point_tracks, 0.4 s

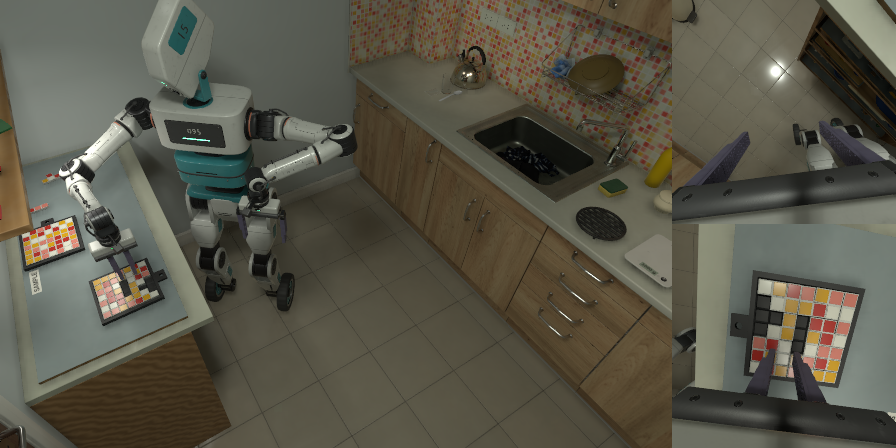R -706 165 1510, -1 70 71, -84 38 -39, 32. L -250 43 1561, -1 70 72, -99 -11 10, 128. Base. Camera 1256, 1 -70 -72
0: (114.5, 248.3, 1.424)
1: (134.4, 268.5, 1.520)
2: (118.7, 274.9, 1.500)
10: (259.9, 210.8, 1.475)
11: (243.3, 232.9, 1.569)
12: (284.4, 237.9, 1.554)
base: (0.000, 0.000, 0.000)

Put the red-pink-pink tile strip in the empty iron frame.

0: (97.8, 235.6, 1.446)
1: (119.4, 257.0, 1.539)
2: (102.4, 261.4, 1.525)
10: (259.8, 210.8, 1.475)
11: (243.3, 232.9, 1.569)
12: (284.3, 237.8, 1.554)
